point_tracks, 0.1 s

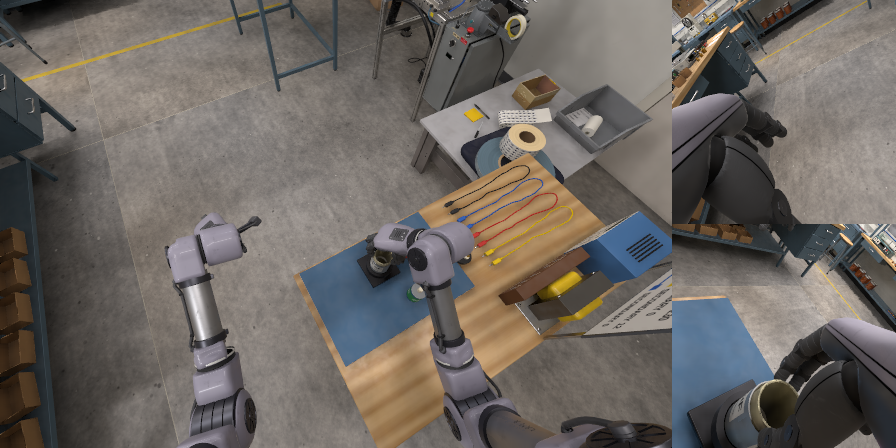R 127 85 739, 1 43 90, -86 -46 23, 43, tips 14 17 124, 23 75 125, 5 75 125, -12 43 56, -28 40 51. L -294 31 762, 0 35 94, 74 63 -23, 96, tips 15 12 123, 26 -105 124, 5 -106 125, -16 -106 122, -40 -102 103. Base. Camera 826, 0 -43 -90
0: (390.2, 237.7, 0.631)
1: (393.2, 260.7, 0.732)
2: (372.1, 249.2, 0.746)
3: (0.014, 0.017, 0.124)
4: (0.023, 0.075, 0.125)
5: (0.005, 0.075, 0.125)
6: (-0.012, 0.043, 0.056)
7: (-0.028, 0.040, 0.051)
10: (209.8, 218.4, 0.649)
11: (242.2, 247.8, 0.748)
12: (214.6, 220.8, 0.775)
13: (0.015, 0.012, 0.123)
14: (0.026, -0.105, 0.124)
15: (0.005, -0.106, 0.125)
16: (-0.016, -0.106, 0.122)
17: (-0.040, -0.102, 0.103)
base: (0.000, 0.000, 0.000)

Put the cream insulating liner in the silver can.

0: (390.2, 237.6, 0.631)
1: (393.2, 260.6, 0.732)
2: (372.0, 249.2, 0.746)
3: (0.014, 0.016, 0.124)
4: (0.023, 0.076, 0.125)
5: (0.005, 0.076, 0.125)
7: (-0.027, 0.040, 0.051)
